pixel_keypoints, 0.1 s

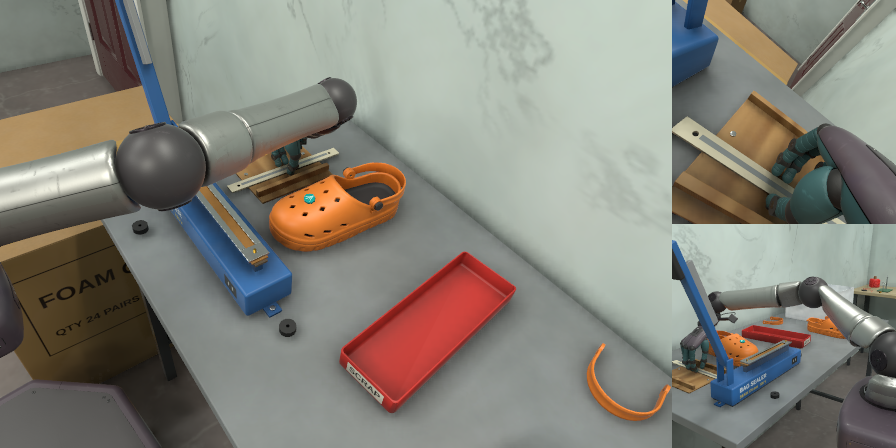R -103 -124 1040, -10 70 71, -59 -62 52, 18, tips 15 28 125, 24 61 125, 6 61 125, -10 40 66, -21 39 60. Camera 1468, 9 -71 -70

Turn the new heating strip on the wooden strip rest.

R451337502451414507446406497t500507499i500495500m500495500r500501499l500500500
